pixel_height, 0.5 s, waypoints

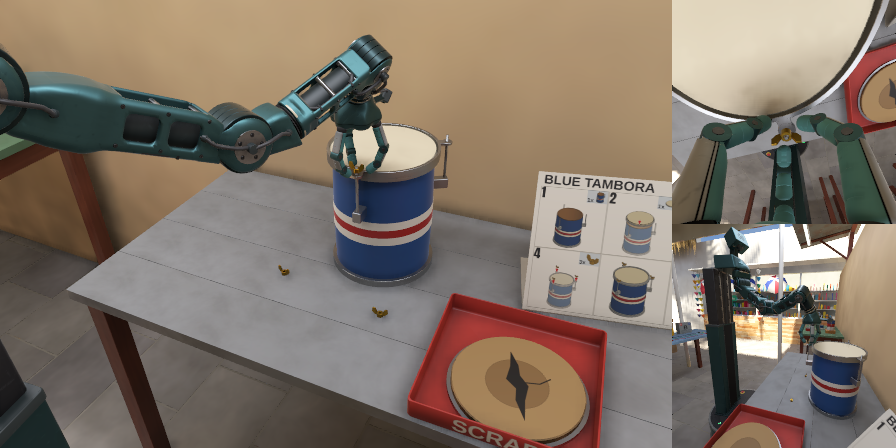R 21 509 978, 0 100 0, 29 0 -96, 37, tips 0 -26 153, 23 13 152, -25 14 152. Base. Camera 831, -2 55 83, 100 4 0

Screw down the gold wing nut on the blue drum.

R355162328501488500501t500499500i501501500m500500500
